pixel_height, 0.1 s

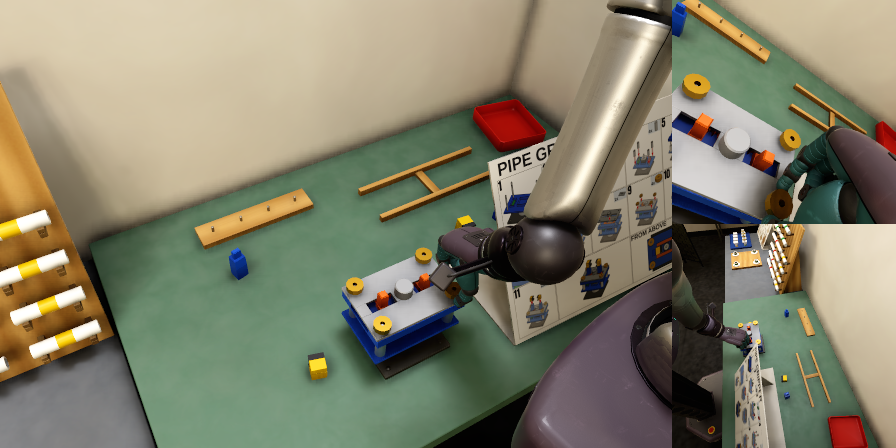R 168 680 507, 0 100 0, -34 0 94, 12, tips 15 27 124, 15 66 125, 7 43 74, -10 40 66, -21 39 60. Camera 807, 0 73 68, 100 0 0

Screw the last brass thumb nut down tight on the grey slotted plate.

R454287128500502500499t500502500i500499500m500500500r500500500l500500500
